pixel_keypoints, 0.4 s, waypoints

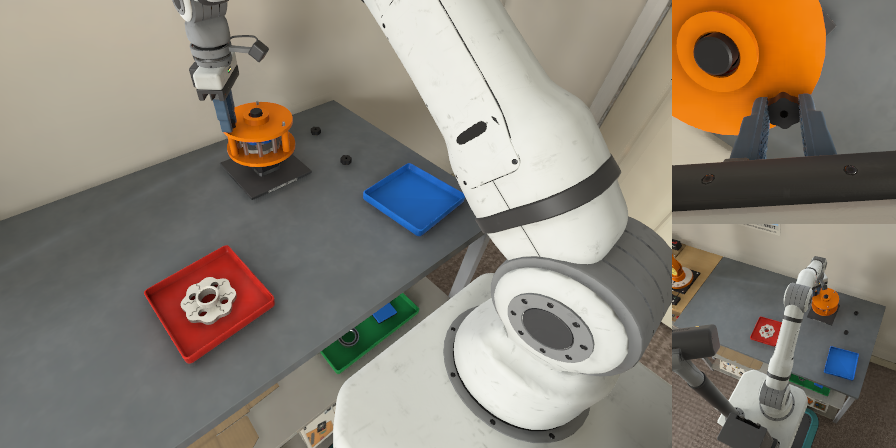R -218 -207 743, 0 69 72, -6 72 -69, 23. Base. Camera 541, 0 -70 -72

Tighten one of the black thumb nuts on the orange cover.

R378257500401337504382357496 B500500500
